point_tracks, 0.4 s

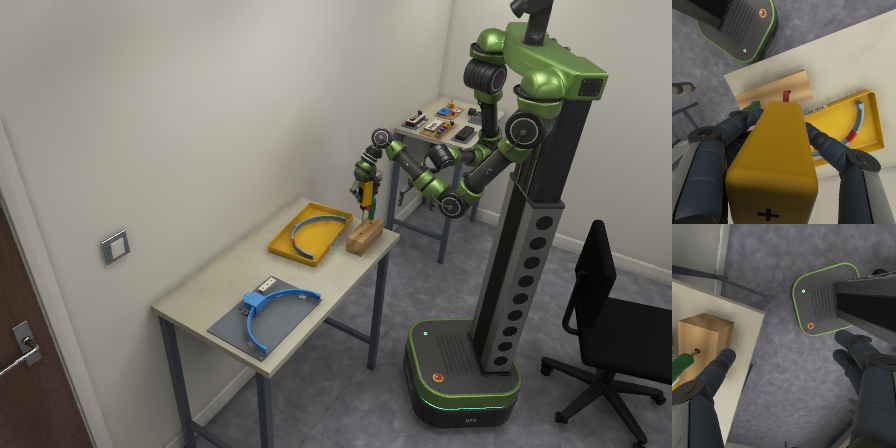R 322 -78 2118, -4 83 56, 99 10 -7, 109, tips 0 -64 146, 12 63 147, -12 62 147. L 107 -107 1995, 0 79 61, -83 34 -44, 35, tips 0 24 144, 12 -28 147, -12 -28 147. Base. Camera 2132, 4 -82 -57
0: (418.7, 177.6, 2.051)
1: (398.8, 202.1, 2.123)
2: (430.9, 205.2, 2.114)
3: (0.000, -0.064, 0.146)
4: (0.012, 0.063, 0.147)
5: (-0.012, 0.062, 0.147)
10: (364.5, 167.8, 1.921)
11: (357.4, 197.1, 1.983)
12: (369.0, 192.5, 2.007)
13: (0.000, 0.024, 0.144)
14: (0.012, -0.028, 0.147)
15: (-0.012, -0.028, 0.147)
base: (0.000, 0.000, 0.000)

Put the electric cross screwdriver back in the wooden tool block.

0: (418.9, 177.5, 2.052)
1: (398.9, 201.9, 2.124)
2: (431.0, 205.1, 2.114)
3: (0.000, -0.063, 0.146)
5: (-0.012, 0.063, 0.147)
10: (364.2, 169.5, 1.928)
11: (358.6, 198.0, 1.993)
12: (367.1, 194.7, 2.010)
13: (0.000, -0.013, 0.123)
14: (0.012, 0.006, 0.133)
15: (-0.012, 0.006, 0.133)
